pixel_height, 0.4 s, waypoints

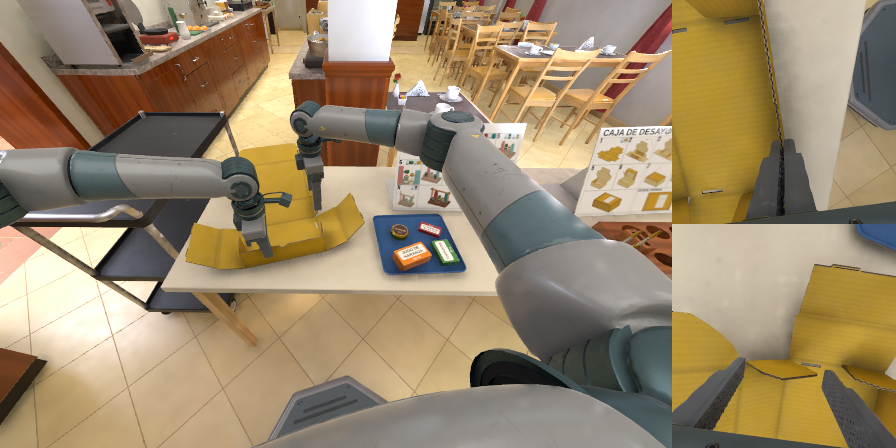R -71 511 582, 0 100 0, 26 0 -97, 92. L -196 541 376, 0 100 1, 26 1 -97, 3. Base. Head -15 48. Camera 604, 0 75 67, 100 0 0

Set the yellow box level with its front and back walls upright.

R315201082500500500500 L267251063500500500498 B500500500 E501500
